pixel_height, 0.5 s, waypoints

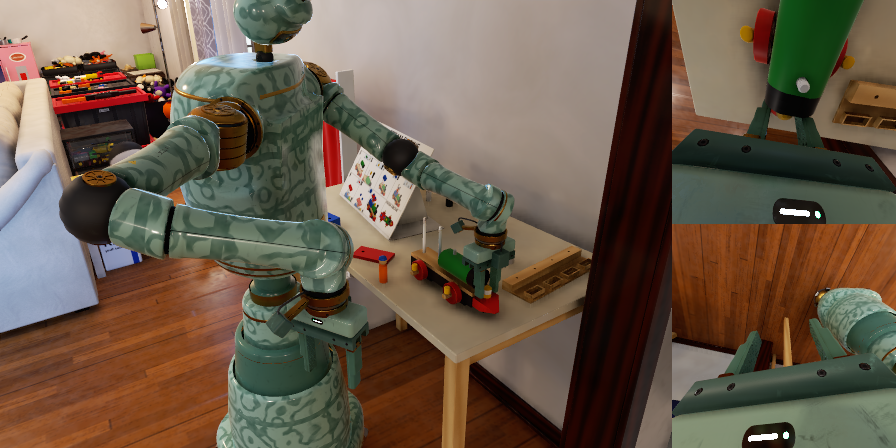R -40 529 605, 0 100 0, -85 0 53, 68. L 303 650 986, 1 100 0, 88 -1 48, 33. Base. Camera 711, -3 43 90, 100 6 0

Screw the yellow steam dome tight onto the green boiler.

R331369181499500500500 L487276093500500500513 B500500500
